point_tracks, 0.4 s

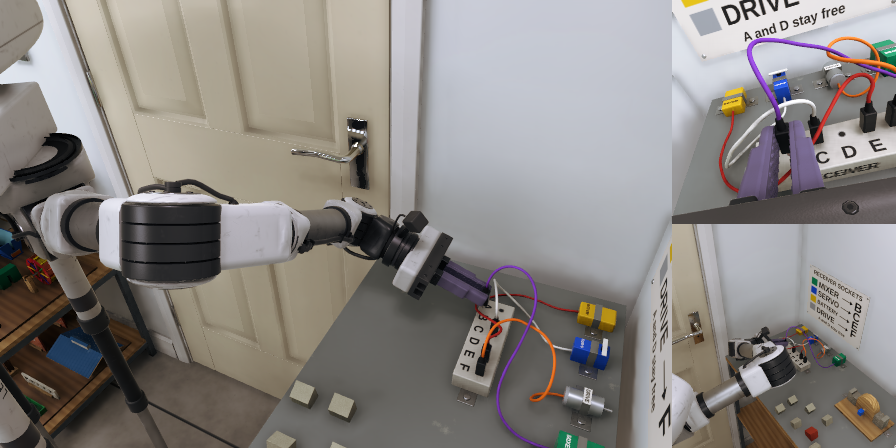R 217 104 746, 85 48 -20, -48 56 -68, 11. Base. Camera 608, -6 -81 -59
0: (408.7, 252.5, 0.771)
1: (481.7, 285.1, 0.757)
2: (476.0, 298.4, 0.736)
base: (0.000, 0.000, 0.000)

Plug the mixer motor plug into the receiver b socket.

0: (409.1, 254.5, 0.771)
1: (481.6, 288.1, 0.754)
2: (478.2, 296.7, 0.740)
